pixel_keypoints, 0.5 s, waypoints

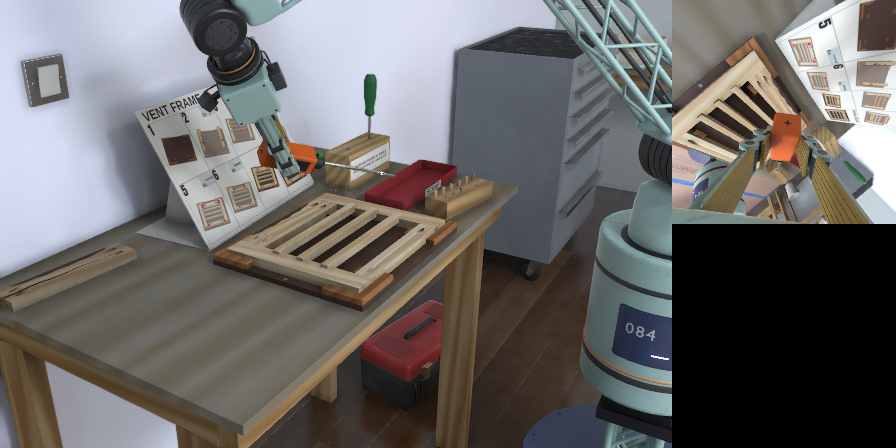R -97 -132 1347, 26 53 81, -25 -77 59, 41. Camera 627, -1 -91 -40

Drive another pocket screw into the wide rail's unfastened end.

R375392480409465478391449474
